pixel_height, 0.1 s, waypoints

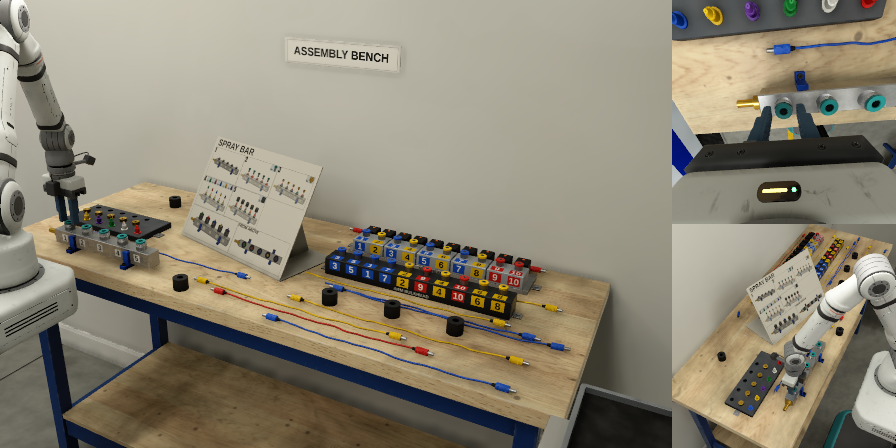R -714 660 1647, 0 100 -1, 88 0 -48, 35. Base. Camera 741, 1 38 93, 100 -1 0

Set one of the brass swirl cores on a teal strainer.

R068216085500500500500 B500500500
